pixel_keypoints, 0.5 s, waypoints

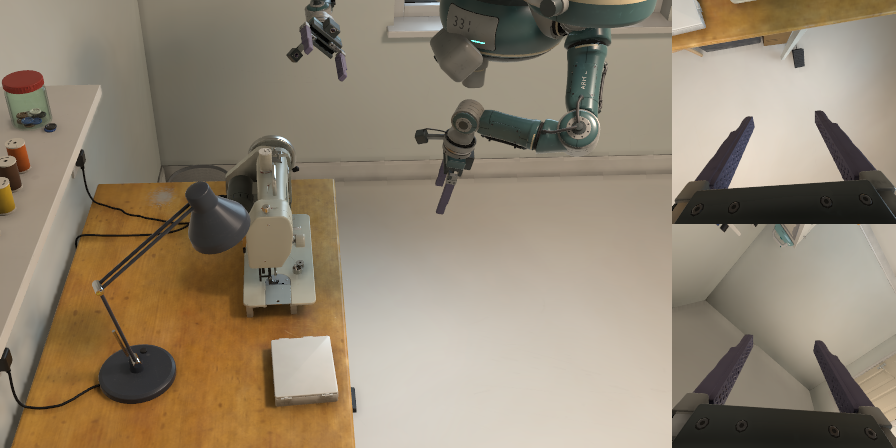R -21 -326 1702, 8 59 -80, 74 51 44, 80. L 236 -66 1915, -16 68 72, 7 -72 70, 80. Camera 1396, 0 -81 -59

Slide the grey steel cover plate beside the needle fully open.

R474220543475252551487299570 L616397500602433500603478500
